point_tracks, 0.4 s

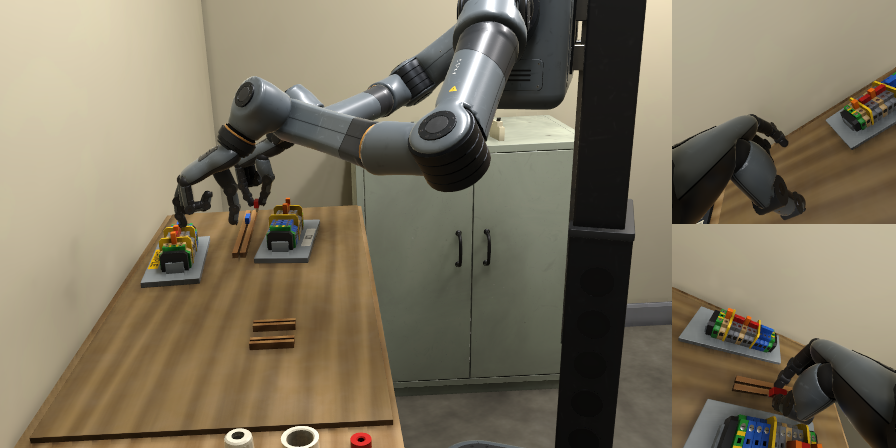R -169 -54 1471, 4 94 33, -92 -9 37, 0, tips 17 33 123, 24 54 125, 6 44 67, -13 42 60. L -221 -9 1194, 4 94 33, 99 -9 13, 46, tips 16 -3 123, 27 -89 125, 6 -44 74, -13 -40 66. Base. Camera 546, -5 -94 -33
0: (250.5, 141.6, 1.431)
1: (259.0, 197.9, 1.467)
2: (250.6, 197.1, 1.475)
3: (0.017, 0.033, 0.123)
4: (0.024, 0.054, 0.125)
5: (0.006, 0.044, 0.067)
6: (-0.013, 0.042, 0.060)
10: (198.9, 149.4, 1.155)
11: (225.7, 216.4, 1.199)
12: (186.4, 219.6, 1.190)
13: (0.016, -0.003, 0.123)
14: (0.027, -0.089, 0.125)
15: (0.006, -0.044, 0.074)
16: (-0.013, -0.040, 0.066)
base: (0.000, 0.000, 0.000)

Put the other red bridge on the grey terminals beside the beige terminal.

0: (277.0, 136.3, 1.451)
1: (285.2, 191.9, 1.487)
2: (277.2, 191.1, 1.495)
3: (0.018, 0.042, 0.120)
4: (0.023, 0.044, 0.121)
5: (0.006, 0.045, 0.064)
6: (-0.013, 0.043, 0.057)
10: (199.4, 149.5, 1.155)
11: (226.2, 216.5, 1.199)
12: (186.8, 219.7, 1.190)
